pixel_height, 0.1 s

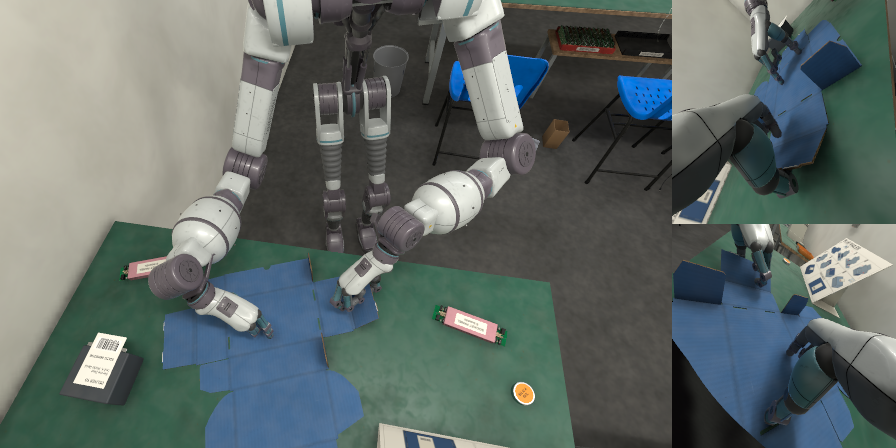R -242 909 233, 0 100 -1, 87 0 -50, 71, tips 21 -4 153, 21 119 155, 9 54 87. L 43 908 287, 7 96 -29, 85 10 52, 28, tips 24 -25 133, 24 -92 135, 8 -55 93. Base. Camera 930, -2 86 50, 100 2 0

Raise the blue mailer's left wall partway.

R250323004501500500485t500508501i500492501m500500496 L350301036503501501499t500500500i500500500m500501499 B500500500
